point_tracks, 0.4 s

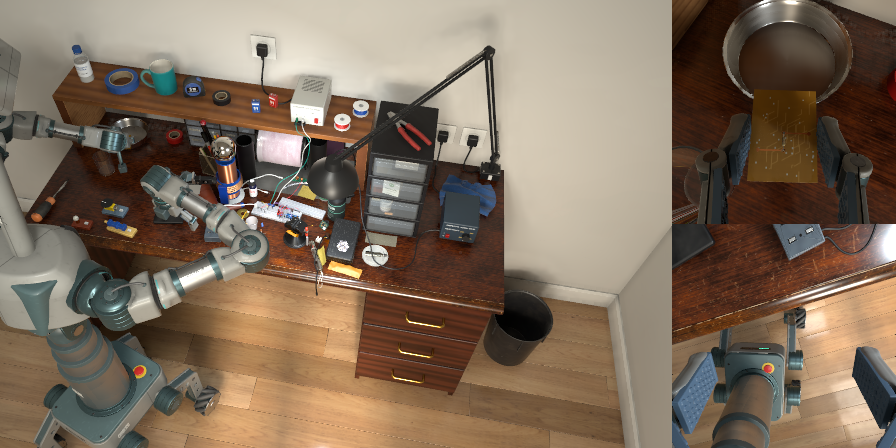R -465 -8 1741, 4 49 87, 90 35 -24, 96. L -752 -290 2068, -18 -12 98, 98 -14 16, 49. Base. Camera 1560, 3 -62 -78
0: (166.9, 199.4, 1.636)
1: (162.4, 213.6, 1.755)
2: (195.2, 227.3, 1.727)
10: (115.8, 140.3, 1.951)
11: (132.1, 139.6, 2.073)
12: (111.9, 142.0, 2.062)
base: (0.000, 0.000, 0.000)

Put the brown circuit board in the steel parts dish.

0: (166.9, 199.5, 1.636)
1: (162.3, 213.6, 1.755)
2: (195.1, 227.4, 1.727)
10: (117.6, 132.2, 2.002)
11: (132.2, 131.7, 2.124)
12: (115.0, 133.8, 2.114)
